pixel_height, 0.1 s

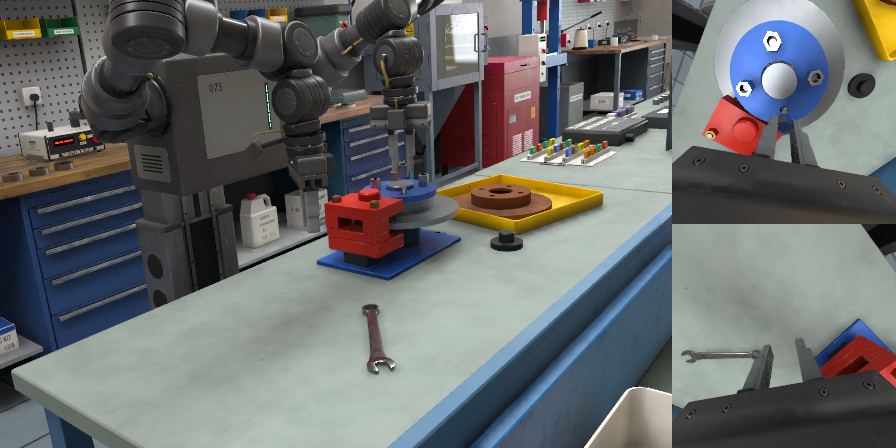R -65 317 1087, 0 100 0, -22 0 98, 32. L 112 273 1291, 0 100 0, 96 0 -29, 18. Base. Camera 459, -2 29 96, 100 7 0

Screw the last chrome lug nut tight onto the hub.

R310221142500500500500 L402165184500500500492 B500500500
